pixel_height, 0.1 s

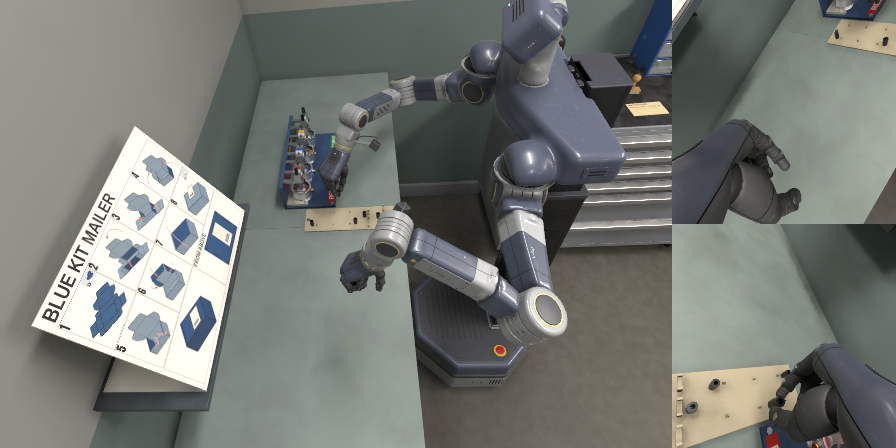R -82 968 942, -1 100 0, -66 0 -75, 2, tips 15 34 124, 16 59 125, 7 44 67, -10 41 59, -22 41 53. L 2 833 508, 24 96 -11, 87 -26 -42, 12, tips 15 -27 124, 15 -65 125, 7 -43 74, -10 -40 66, -22 -39 60. Base. Camera 1074, -7 77 64, 100 9 0

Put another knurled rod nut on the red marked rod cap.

R323175142499502501498t501505498i501495498m500500500r500500500l501499501 L369284241500500500499t500500500i499500500m500500500r500500500l500500500
